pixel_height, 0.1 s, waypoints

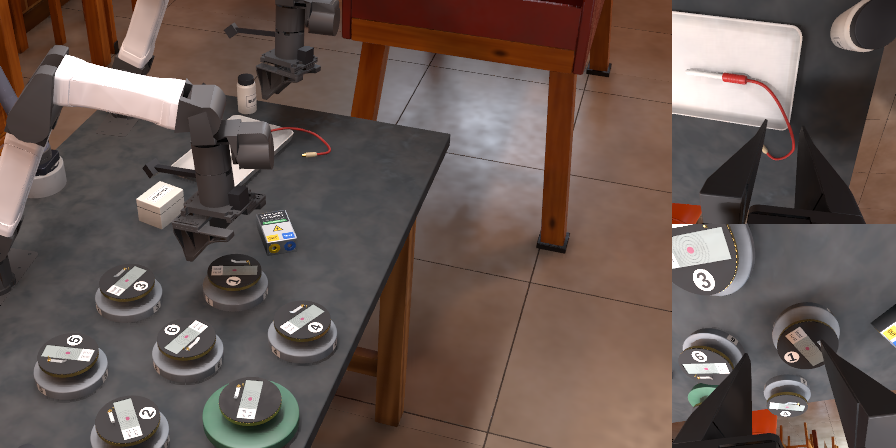R -210 1009 1326, 8 99 -9, 42 5 91, 75. L -125 1015 1844, -4 99 -10, 55 11 83, 35. Camera 1115, 0 59 81, 100 -1 0

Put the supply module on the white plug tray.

R223223102492529483500 L262095095482550495500
